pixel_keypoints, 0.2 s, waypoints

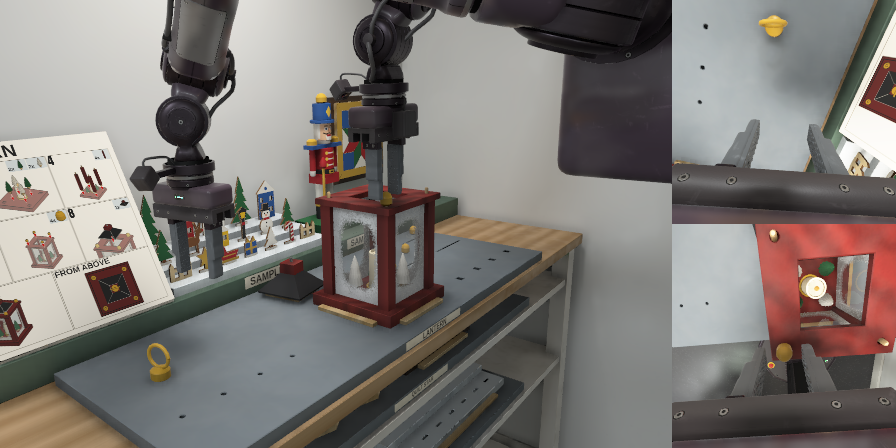R 73 -52 822, 4 97 25, 65 -21 73, 38. L -198 61 803, 3 97 25, -87 -10 49, 52. Base. Camera 391, -3 -97 -26

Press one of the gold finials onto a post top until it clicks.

R548312497536440497559431497 L355439500 B500500500
